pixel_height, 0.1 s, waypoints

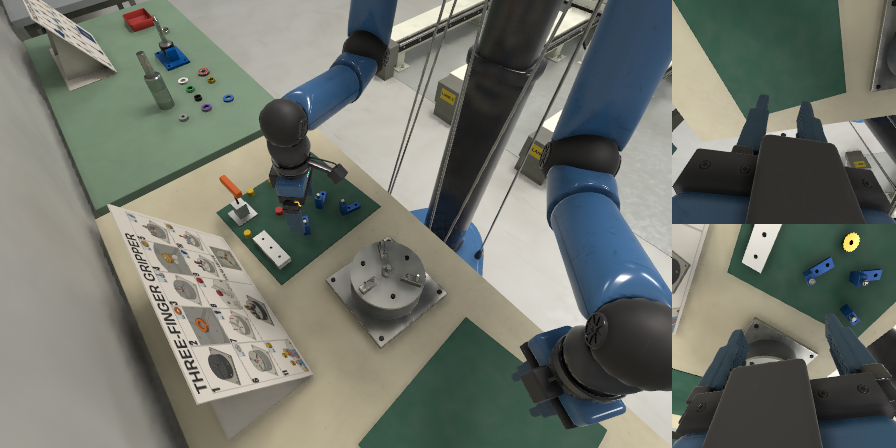R -99 587 454, 1 100 -1, 14 0 99, 90. L 247 540 90, 0 100 0, -26 0 97, 35. Base. Camera 763, -4 82 57, 100 5 0

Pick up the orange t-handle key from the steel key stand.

R266189179500458500504 L532390223499501499500 B500500500
